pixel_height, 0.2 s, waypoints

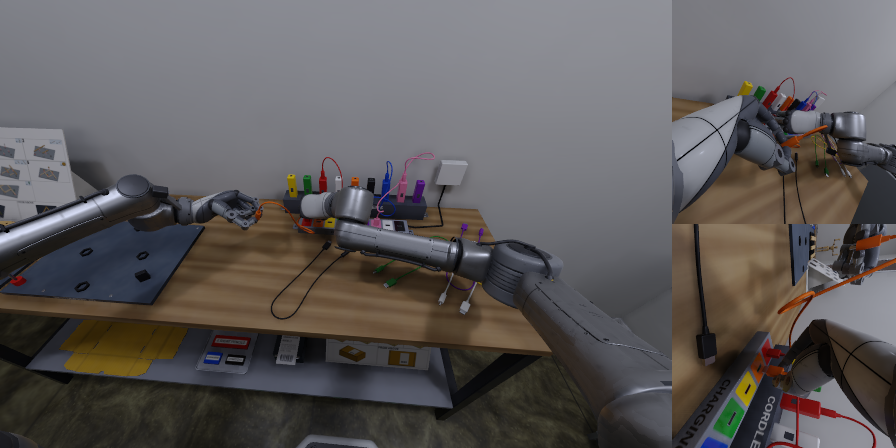R -57 487 588, 5 65 76, -100 0 6, 3, tips 16 37 135, 17 63 136, 7 49 68, -11 47 60. L -191 398 452, 88 35 -31, -33 0 -94, 0, tips 18 -41 122, 19 -63 123, 7 -49 68, -11 -47 60. Base. Head 4 42. Camera 557, 0 68 74, 100 0 0

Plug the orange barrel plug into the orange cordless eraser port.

R317211070500500500497t505537483i508464481m500500500r500500500 L258219160500500498500t501491496i502509496m500500500r500500500 B500500500 E500500
